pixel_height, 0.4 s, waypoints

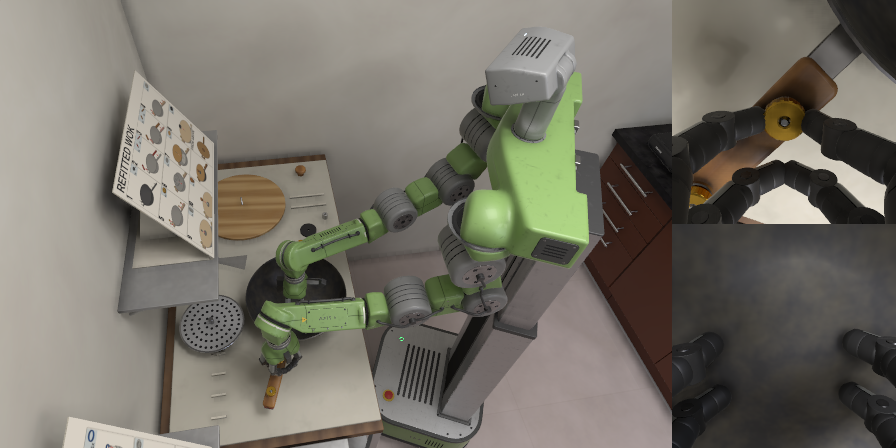R -92 1297 731, -1 100 0, -4 0 -100, 70, tips 19 -43 146, 18 43 147, -18 43 147, -18 -43 147. L -113 1227 504, 0 100 0, 84 0 55, 17, tips 18 16 146, 18 -17 146, -18 -4 145, -18 5 145. Base. Camera 1327, 2 78 63, 100 -2 0

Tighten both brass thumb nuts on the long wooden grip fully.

R297303016500500498504i500503501m500500500r500503501 L280363101500526500485t500475487i500536479m500533476r500467477 B500500500
